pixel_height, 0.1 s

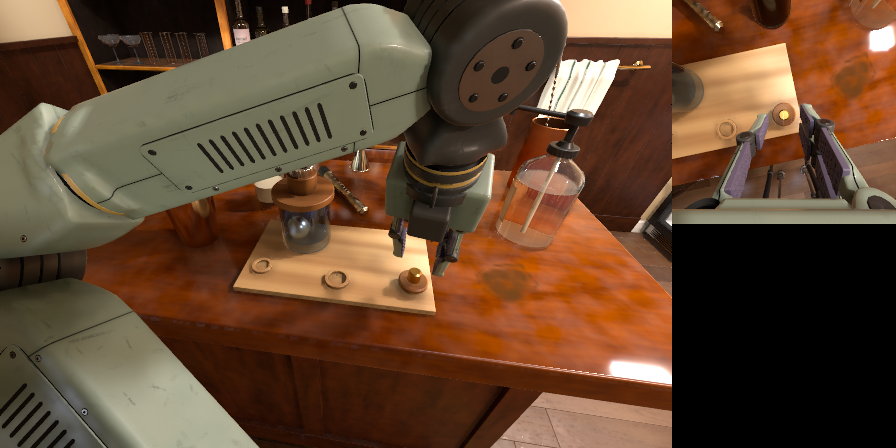R 107 249 276, 12 94 32, 93 0 -36, 40. Base. Head 8 37. Camera 341, 0 60 80, 100 0 0

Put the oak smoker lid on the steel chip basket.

R418252084500500500500
